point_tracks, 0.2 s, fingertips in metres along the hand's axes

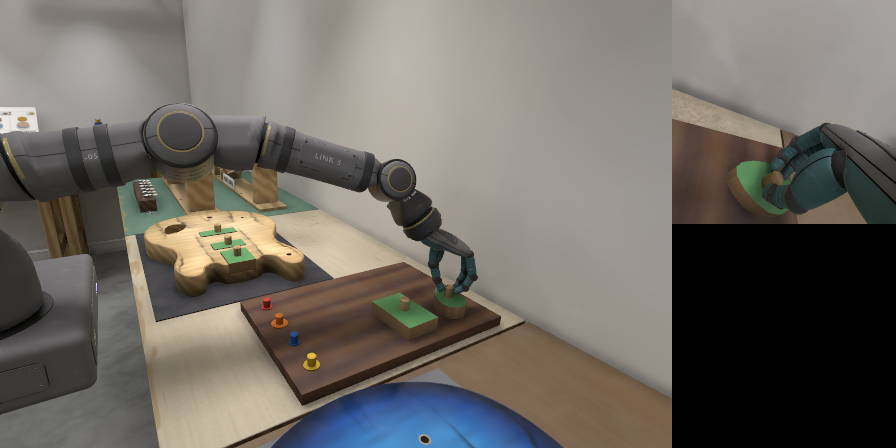R 198 108 668, 2 95 31, 99 2 -12, 14, tips 13 26 104, 20 53 105, 5 53 105. Base. Camera 368, 2 -95 -32
0: (453.5, 219.6, 0.631)
1: (438.2, 284.6, 0.670)
2: (457.9, 285.4, 0.666)
3 thumb: (0.013, 0.026, 0.104)
4 index: (0.020, 0.053, 0.105)
5 middle: (0.005, 0.053, 0.105)
base: (0.000, 0.000, 0.000)

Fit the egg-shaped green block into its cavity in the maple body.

0: (453.2, 221.6, 0.631)
1: (439.1, 286.5, 0.670)
2: (456.3, 287.2, 0.666)
3 thumb: (0.013, 0.030, 0.103)
4 index: (0.020, 0.050, 0.104)
5 middle: (0.005, 0.051, 0.104)
